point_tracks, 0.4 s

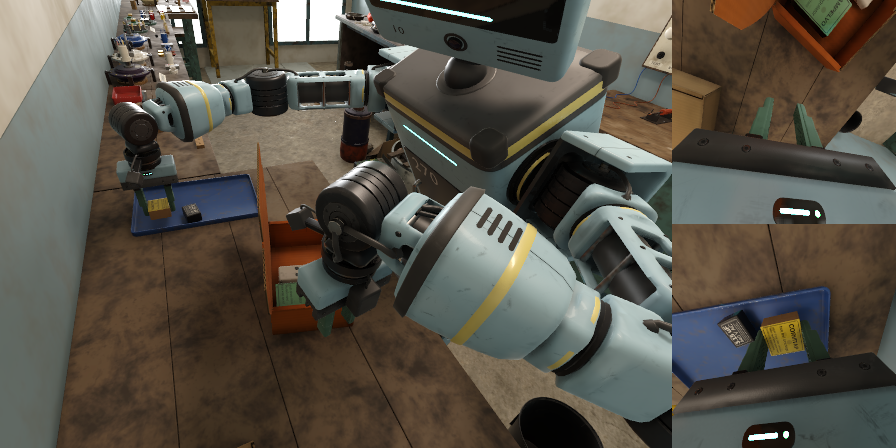R -419 -39 830, -8 77 64, -91 21 -36, 45. L 1 132 486, -12 73 68, 82 -31 48, 30. Base. Camera 574, 7 -77 -64
0: (144.6, 161.9, 0.753)
1: (173.0, 203.9, 0.841)
2: (143.2, 209.0, 0.818)
10: (348.3, 262.2, 0.405)
11: (350.0, 310.7, 0.498)
12: (320.7, 326.6, 0.474)
base: (0.000, 0.000, 0.000)

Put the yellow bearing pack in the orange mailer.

0: (177.6, 148.3, 0.746)
1: (202.1, 192.4, 0.833)
2: (174.2, 196.5, 0.813)
10: (349.1, 261.6, 0.405)
11: (350.6, 310.2, 0.498)
12: (321.3, 326.0, 0.474)
